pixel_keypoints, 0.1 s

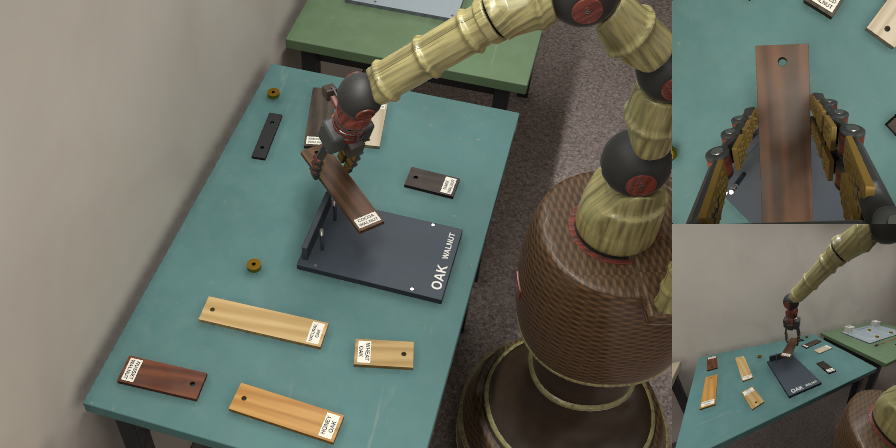R -9 -118 1891, -19 39 90, 87 -36 34, 56. Base. Camera 1487, -1 -65 -76

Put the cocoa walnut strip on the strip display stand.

R528382494498441489519415494 B500500500
